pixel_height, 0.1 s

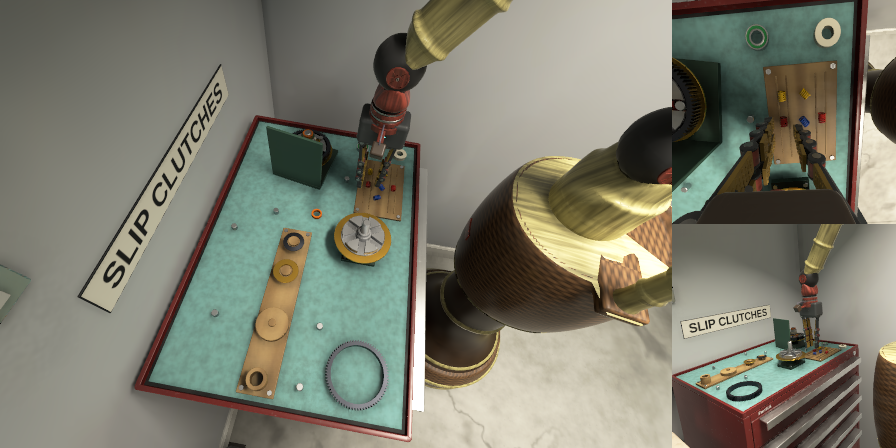R 122 559 468, 0 100 1, 98 0 -20, 27. Camera 609, 7 85 52, 100 -8 0

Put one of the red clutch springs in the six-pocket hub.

R370176050500500500488
